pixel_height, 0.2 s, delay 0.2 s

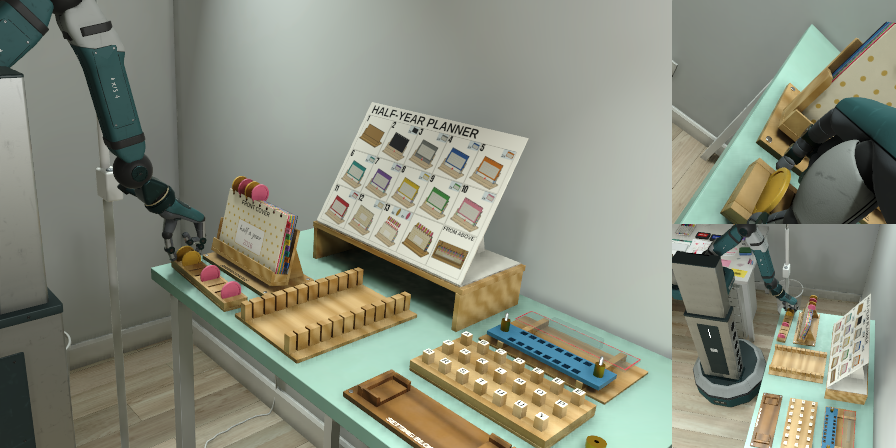R -300 566 1331, 0 100 1, 81 0 59, 26, tips 15 17 124, 15 73 125, 6 43 74. Base. Camera 603, 2 34 94, 100 -5 0

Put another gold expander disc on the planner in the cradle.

R185250040500500500484t500512499i501488498m500500495
